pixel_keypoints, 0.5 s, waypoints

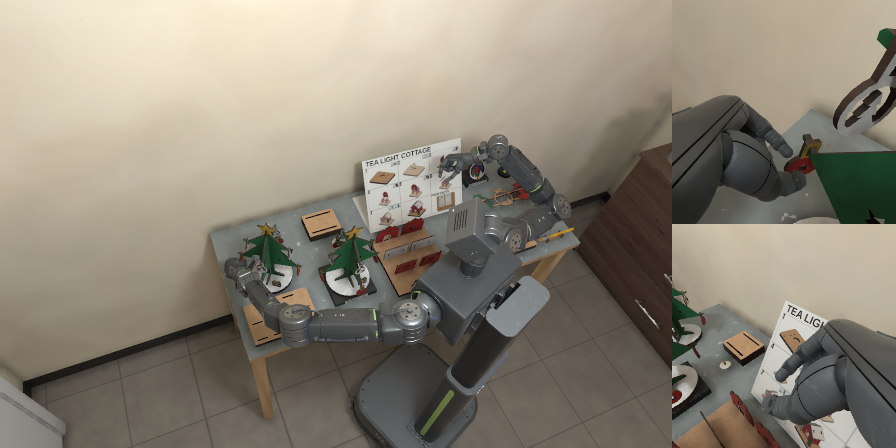R 377 -163 1754, -47 82 32, -74 -56 37, 8, tips 12 25 105, 13 54 106, 5 37 62, -8 34 55, -18 33 50. L -342 129 1800, 14 -19 97, 97 20 -10, 8, tips 13 -25 105, 13 -54 106, 5 -37 62, -8 -34 55, -18 -33 50. Base. Camera 2436, 5 -59 -80

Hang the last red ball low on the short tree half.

R626384499610432500603425500t500500500i500501500m500500499r500500500l500500500 L394583443415574444405567447t500500500i500499500m500500500r500500500l500500500 B500500500
